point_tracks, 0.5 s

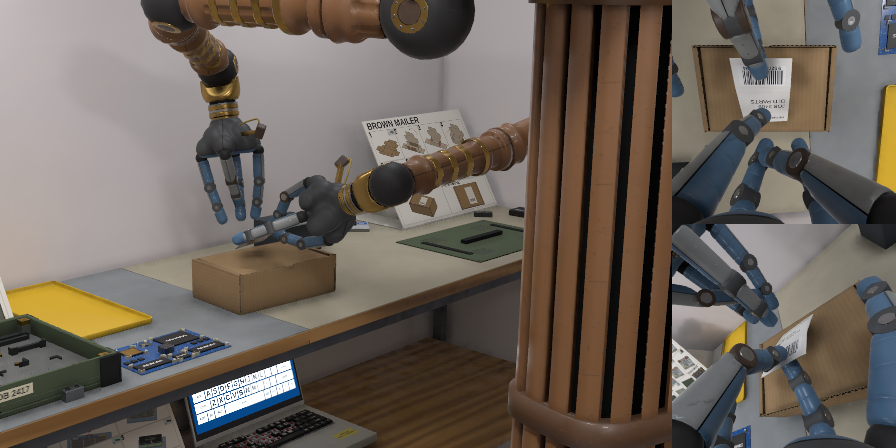R -115 6 2012, -76 27 59, 33 94 -1, 0, tips 0 -8 178, 115 0 178, 0 7 178, -115 0 177. L -197 -31 2047, 13 99 7, -6 8 -100, 0, tips 0 -28 160, 32 -5 189, -1 -35 190, -32 -4 190. Base. Camera 1412, 1 -97 -23
0: (322.7, 208.9, 1.941)
1: (274.8, 221.3, 2.012)
2: (278.2, 230.9, 2.012)
3: (0.000, -0.008, 0.178)
4: (0.115, 0.000, 0.178)
5: (0.000, 0.007, 0.178)
6: (-0.115, 0.000, 0.177)
10: (228.0, 147.5, 2.039)
11: (235.6, 207.6, 2.037)
12: (237.2, 207.0, 2.057)
13: (0.000, -0.028, 0.160)
14: (0.032, -0.005, 0.189)
15: (-0.001, -0.035, 0.190)
16: (-0.032, -0.004, 0.190)
base: (0.000, 0.000, 0.000)

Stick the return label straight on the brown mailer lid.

0: (324.0, 228.4, 1.947)
1: (276.5, 240.8, 2.018)
2: (279.9, 250.3, 2.017)
3: (0.000, 0.001, 0.173)
5: (0.000, -0.006, 0.169)
10: (249.1, 166.2, 2.042)
11: (255.4, 226.4, 2.044)
12: (256.7, 225.4, 2.064)
13: (0.000, -0.029, 0.159)
14: (0.033, -0.006, 0.190)
15: (-0.001, -0.034, 0.190)
